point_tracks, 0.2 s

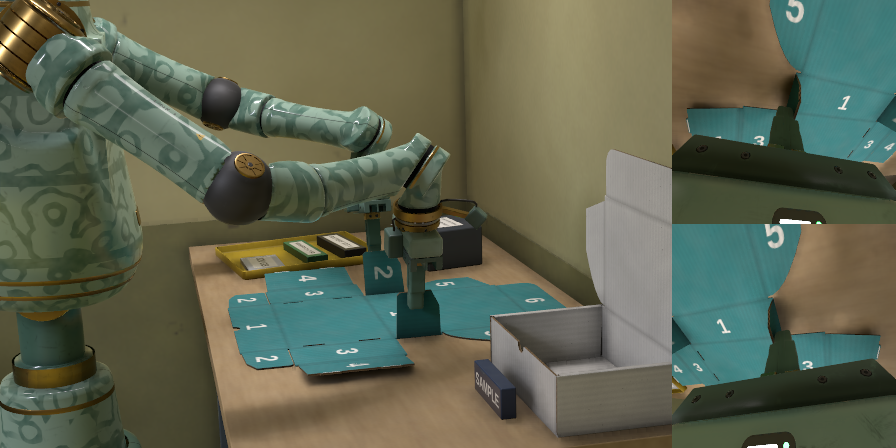R 116 111 1640, 1 91 40, 19 40 -90, 0. L 67 53 1915, 8 100 1, 16 0 -99, 0. Base. Camera 1377, -5 -98 -21
0: (416.2, 223.6, 1.591)
1: (412.7, 295.4, 1.649)
2: (416.1, 301.6, 1.631)
10: (368.6, 184.1, 1.914)
11: (375.1, 254.2, 1.905)
12: (372.8, 253.9, 1.925)
base: (0.000, 0.000, 0.000)

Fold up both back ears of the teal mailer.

0: (408.3, 217.5, 1.641)
1: (408.0, 293.2, 1.681)
2: (411.3, 297.3, 1.662)
10: (375.5, 190.2, 1.865)
11: (379.7, 261.9, 1.876)
12: (377.2, 259.5, 1.895)
